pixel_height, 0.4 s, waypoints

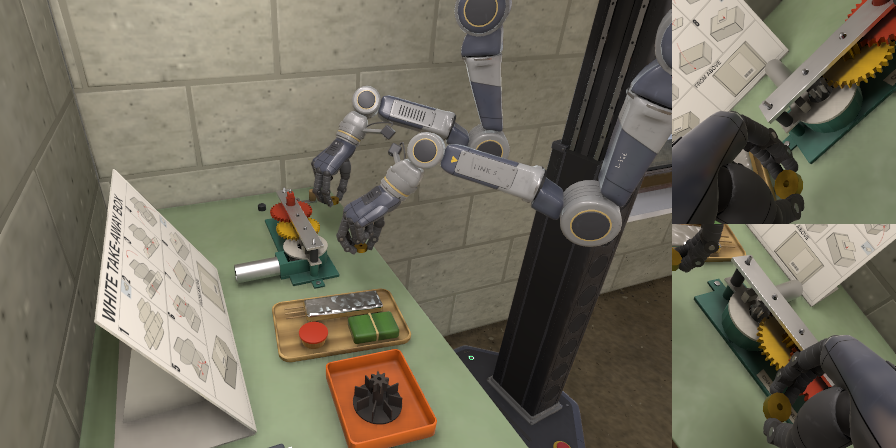R -2 508 983, 0 100 0, -75 0 -66, 20, tips 15 29 124, 24 64 126, 6 63 125, -9 41 58, -21 41 52. L 56 519 794, 0 100 0, 98 0 18, 19, tips 15 -30 124, 23 -62 125, 6 -64 125, -9 -41 57, -21 -41 52. Base. Camera 601, 0 51 86, 100 -1 0

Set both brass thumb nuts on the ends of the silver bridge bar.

R318177138500495500485t501513496i499492497m499494497r499501499l500500500 L348229118500479500485t502482495i499508497m500508497r499499499l500500500 B500500500
